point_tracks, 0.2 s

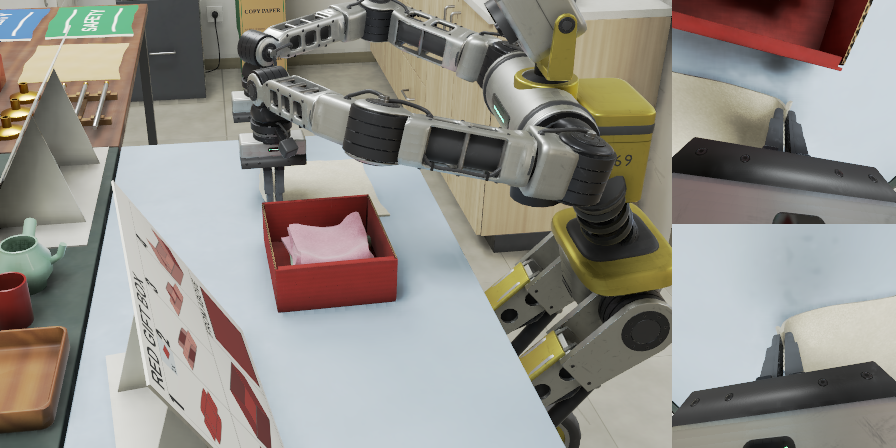R -142 -142 1729, 1 88 48, 99 -8 14, 5. L -108 -42 1545, 1 88 48, -99 8 -14, 5. Base. Camera 739, -1 -88 -48
0: (259.8, 92.8, 1.671)
1: (256.5, 151.1, 1.727)
2: (269.0, 150.2, 1.731)
10: (270.9, 135.5, 1.488)
11: (266.7, 199.4, 1.543)
12: (280.7, 198.3, 1.546)
base: (0.000, 0.000, 0.000)

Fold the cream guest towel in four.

0: (266.4, 83.3, 1.665)
1: (262.9, 142.2, 1.721)
2: (275.7, 141.3, 1.724)
10: (278.3, 125.2, 1.481)
11: (273.9, 189.7, 1.536)
12: (288.3, 188.6, 1.540)
